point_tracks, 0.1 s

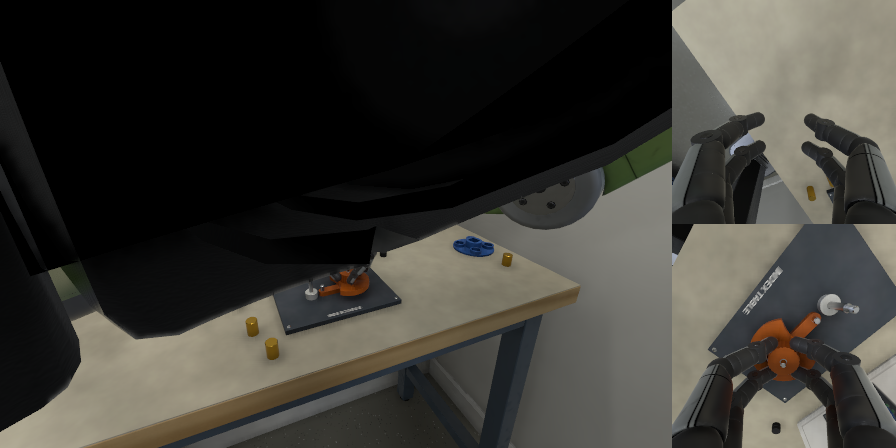R 24 99 632, 4 93 37, -91 -13 40, 12, tips 19 -14 146, 18 14 146, -18 15 146, -18 -15 146. L -346 129 413, 4 93 37, 14 -37 92, 43, tips 18 30 146, 18 -30 146, -18 -30 146, -18 30 146. Base. Camera 1183, -3 -93 -37
0: (345.5, 216.3, 0.588)
1: (354.2, 272.8, 0.626)
2: (339.7, 269.8, 0.639)
3: (0.019, -0.014, 0.146)
4: (0.018, 0.014, 0.146)
5: (-0.018, 0.015, 0.146)
6: (-0.018, -0.015, 0.146)
10: (40.8, 237.7, 0.369)
11: (95.8, 305.2, 0.442)
12: (52.4, 336.4, 0.384)
13: (0.018, 0.030, 0.146)
14: (0.018, -0.030, 0.146)
15: (-0.018, -0.030, 0.146)
16: (-0.018, 0.030, 0.146)
base: (0.000, 0.000, 0.000)

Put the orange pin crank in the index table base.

0: (345.7, 217.0, 0.589)
1: (355.7, 273.7, 0.625)
2: (338.7, 270.2, 0.641)
3: (0.019, -0.019, 0.146)
4: (0.018, 0.019, 0.146)
5: (-0.018, 0.019, 0.146)
6: (-0.018, -0.020, 0.146)
10: (41.0, 237.6, 0.369)
11: (96.1, 304.9, 0.443)
12: (52.3, 336.4, 0.384)
14: (0.018, -0.030, 0.147)
15: (-0.018, -0.030, 0.147)
16: (-0.018, 0.030, 0.147)
